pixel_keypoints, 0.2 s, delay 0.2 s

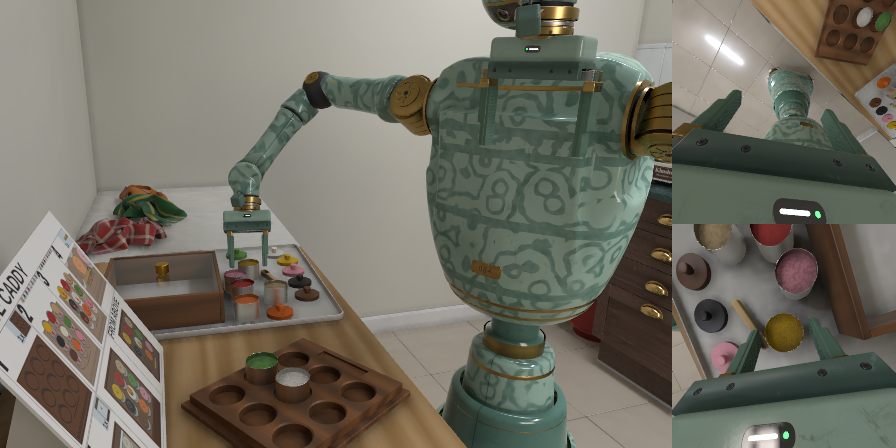R -208 90 1247, 6 98 -16, -99 3 -15, 65. L 240 -103 650, -2 96 28, -70 -22 68, 110. Base. Camera 1296, 2 -96 -27

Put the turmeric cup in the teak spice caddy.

R411488502430561502394563502 L705221500 B500500500
